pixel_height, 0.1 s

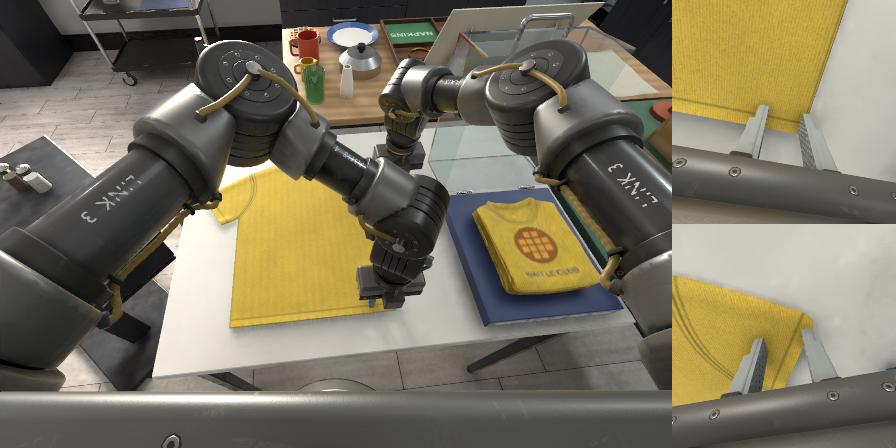R 144 604 530, 0 100 0, 99 0 10, 39. L 93 601 220, 0 100 0, 100 0 10, 34. Base. Head 0 56. Camera 619, 0 83 56, 100 0 0

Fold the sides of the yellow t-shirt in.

R391184012 L381300014 B500500500 E499500
